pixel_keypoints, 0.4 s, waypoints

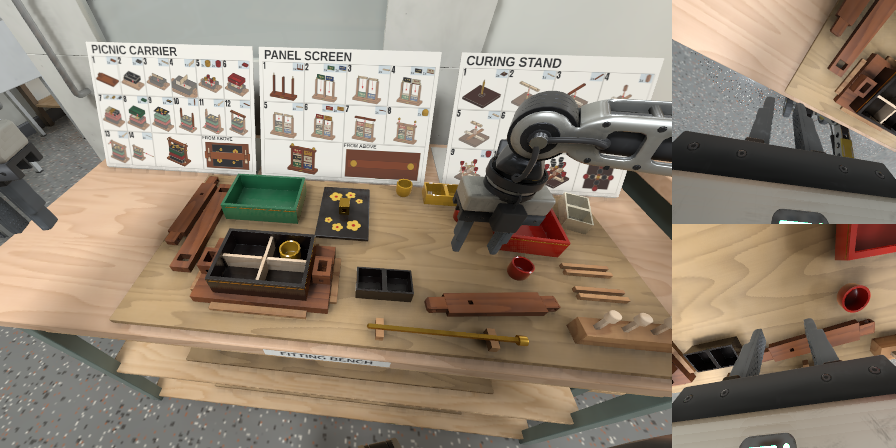R 232 34 468, -1 69 72, 100 8 -6, 49. L -395 -5 362, 1 70 71, 98 -13 12, 24. Base. Head -10 46. Camera 451, 0 -69 -72

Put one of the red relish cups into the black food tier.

R739459517674537514717542514 L119365501 B500500500 E500500
